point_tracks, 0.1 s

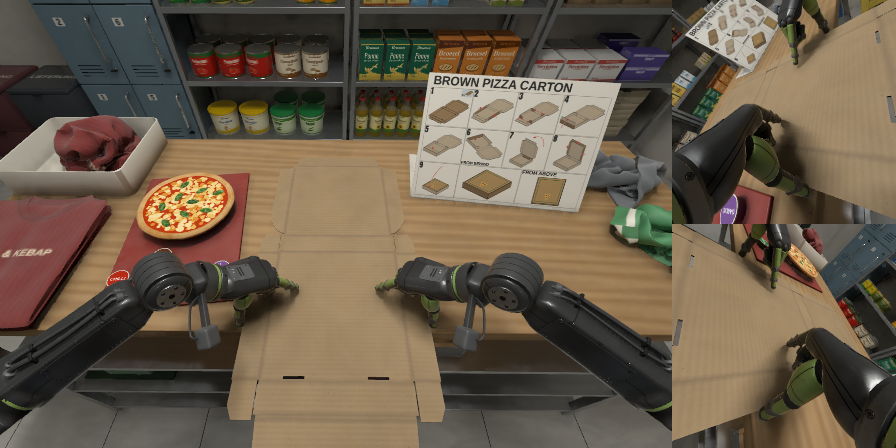R 136 157 609, -8 61 79, -82 -50 30, 75, tips 17 -15 122, 16 106 124, 7 44 74, -10 40 66, -21 39 60. L -132 155 611, 9 60 80, -82 49 -28, 76, tips 18 17 121, 16 -106 124, 7 -44 74, -10 -40 66, -21 -39 60. Base. Head 0 49. Camera 577, 0 -66 -75
0: (422.4, 273.6, 0.514)
1: (425.6, 316.7, 0.595)
2: (383.1, 289.1, 0.623)
3: (0.017, -0.015, 0.122)
4: (0.016, 0.106, 0.124)
5: (0.007, 0.044, 0.074)
6: (-0.010, 0.040, 0.066)
7: (-0.021, 0.039, 0.060)
10: (249.7, 272.6, 0.516)
11: (246.1, 315.4, 0.598)
12: (289.3, 287.8, 0.625)
13: (0.018, 0.017, 0.121)
14: (0.016, -0.106, 0.124)
15: (0.007, -0.044, 0.074)
16: (-0.010, -0.040, 0.066)
17: (-0.021, -0.039, 0.060)
base: (0.000, 0.000, 0.000)
head: (-0.002, 0.850)

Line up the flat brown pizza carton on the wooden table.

0: (423.0, 275.5, 0.514)
1: (421.6, 316.5, 0.598)
2: (385.6, 292.2, 0.621)
3: (0.018, -0.004, 0.125)
4: (0.015, 0.097, 0.125)
5: (0.006, 0.044, 0.075)
10: (249.0, 274.5, 0.516)
11: (249.9, 315.4, 0.600)
12: (287.1, 290.6, 0.623)
13: (0.019, 0.006, 0.125)
14: (0.015, -0.097, 0.125)
15: (0.006, -0.044, 0.075)
head: (0.001, 0.848)
